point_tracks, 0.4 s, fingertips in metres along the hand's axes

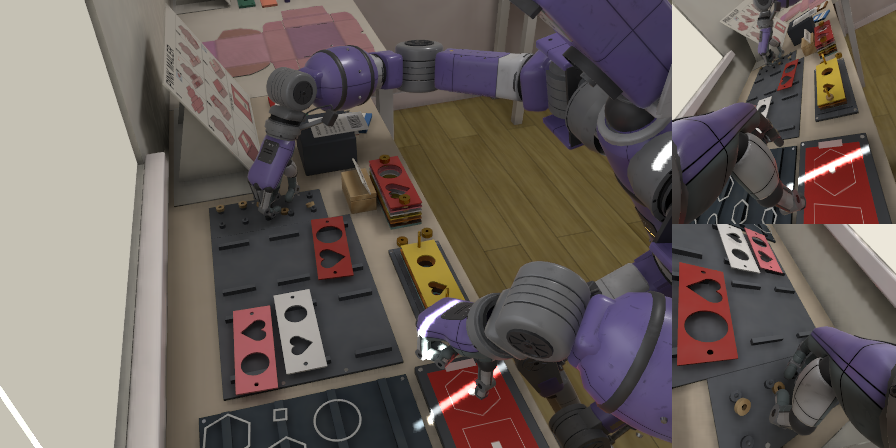R -100 -31 1164, 14 70 70, -58 63 -51, 8, tips 18 30 106, 18 64 108, 6 43 74, -10 40 66. L 145 174 751, 7 77 63, 63 46 -63, 45, tips 15 -6 125, 15 -88 126, 6 -44 74, -10 -40 66. Base. Camera 717, -7 -77 -63
0: (268.4, 157.3, 1.080)
1: (286.8, 201.9, 1.171)
2: (277.5, 211.1, 1.157)
3 thumb: (0.018, 0.030, 0.106)
4 index: (0.018, 0.064, 0.108)
5 middle: (0.006, 0.043, 0.074)
6 ring: (-0.010, 0.040, 0.066)
10: (460.3, 297.4, 0.675)
11: (474.9, 382.6, 0.731)
12: (434.7, 350.0, 0.772)
13 thumb: (0.015, -0.006, 0.125)
14 index: (0.015, -0.088, 0.126)
15 middle: (0.006, -0.044, 0.074)
16 ring: (-0.010, -0.040, 0.066)
base: (0.000, 0.000, 0.000)

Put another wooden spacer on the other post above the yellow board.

0: (269.6, 164.1, 1.089)
1: (286.9, 208.7, 1.179)
2: (279.3, 216.3, 1.167)
3 thumb: (0.018, 0.034, 0.106)
4 index: (0.019, 0.060, 0.108)
10: (460.3, 297.1, 0.675)
11: (474.8, 382.4, 0.731)
12: (434.6, 349.8, 0.772)
14 index: (0.015, -0.089, 0.126)
